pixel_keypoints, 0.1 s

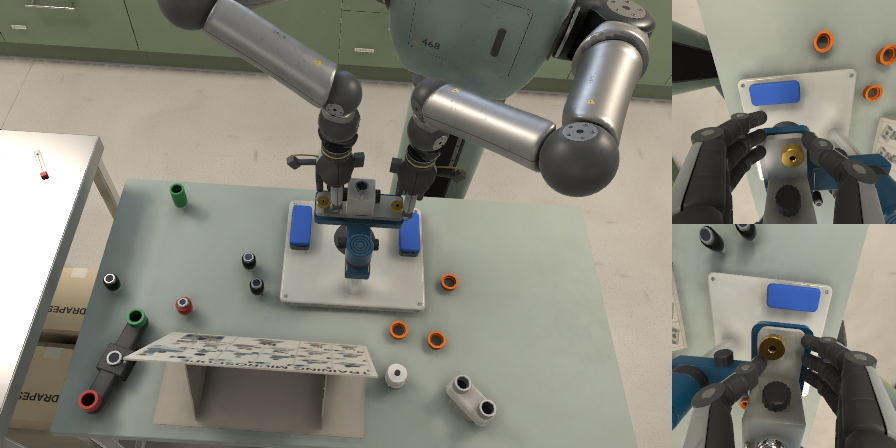R -8 -61 1222, -6 54 84, -14 -83 53, 39, tips 0 -29 145, 23 28 147, 0 28 147, -23 28 147. L 156 -45 1222, -5 54 84, -21 82 -54, 40, tips 0 30 145, 23 -28 147, 0 -28 147, -23 -28 147. Base. Camera 1182, 5 -54 -84

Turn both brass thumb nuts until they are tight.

R491402501490471501486438501t500500500i500500500m500501500r500499500 L573410503562480501566444504t500500500i500500500m500500500r500499500
